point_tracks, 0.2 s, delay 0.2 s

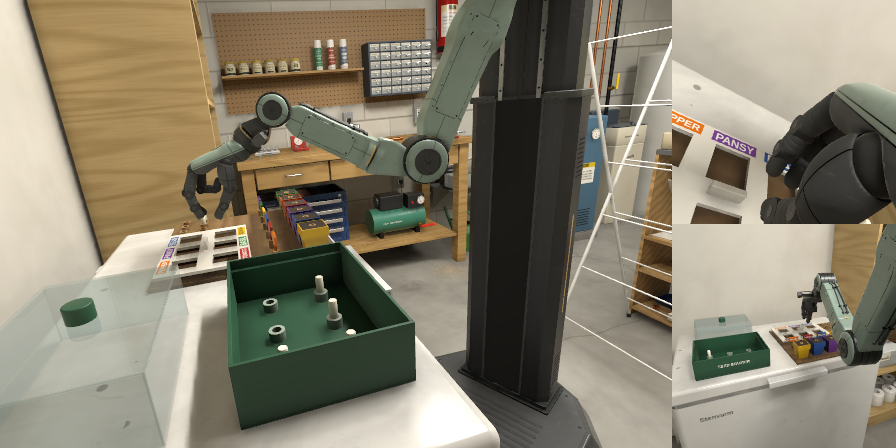R -279 -29 827, -12 95 27, -99 -10 -7, 19, tips 19 37 148, 31 74 149, 8 75 150, -14 48 79. Base. Camera 297, -8 -95 -30
0: (210.2, 155.3, 0.794)
1: (217.8, 210.7, 0.829)
2: (200.1, 208.9, 0.826)
3: (0.019, 0.037, 0.148)
4: (0.031, 0.074, 0.149)
5: (0.008, 0.075, 0.150)
6: (-0.014, 0.048, 0.079)
base: (0.000, 0.000, 0.000)

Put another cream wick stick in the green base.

0: (204.3, 153.5, 0.882)
1: (211.3, 203.6, 0.917)
2: (195.1, 201.9, 0.914)
3: (0.019, 0.037, 0.149)
4: (0.031, 0.075, 0.149)
